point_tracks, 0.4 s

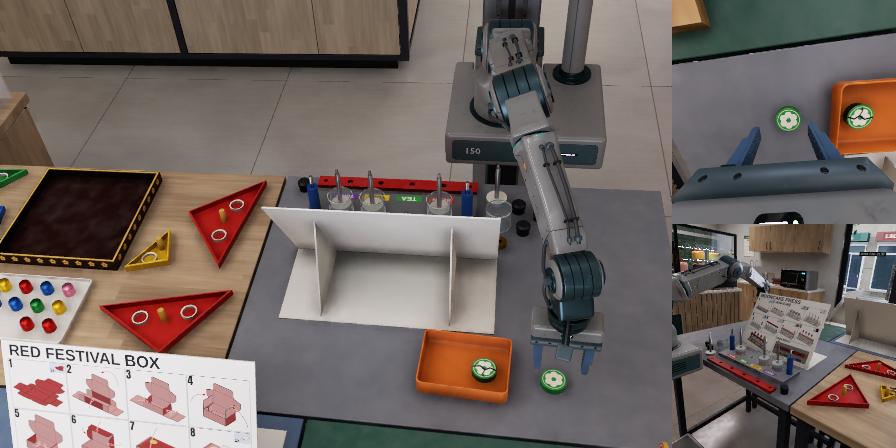R 386 239 1341, 10 71 69, -97 -8 22, 67. Base. Camera 1202, -10 -71 -69
0: (567.2, 318.3, 1.258)
1: (586.6, 365.4, 1.331)
2: (534.1, 359.5, 1.351)
base: (0.000, 0.000, 0.000)

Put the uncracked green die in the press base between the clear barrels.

0: (569.2, 320.0, 1.258)
1: (588.3, 365.9, 1.333)
2: (535.8, 361.1, 1.351)
